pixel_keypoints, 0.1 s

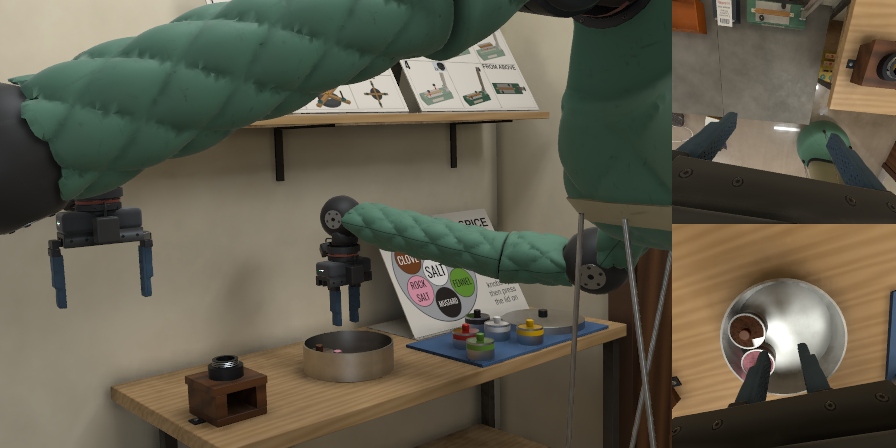R 20 193 1613, 4 99 12, 78 -10 62, 34. L -332 100 1131, 4 99 11, 86 -9 51, 110. Base. Camera 1295, -4 -99 -11

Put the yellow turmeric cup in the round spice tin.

R532549510524638510544631510 L264478500314593500223610500 B500500500
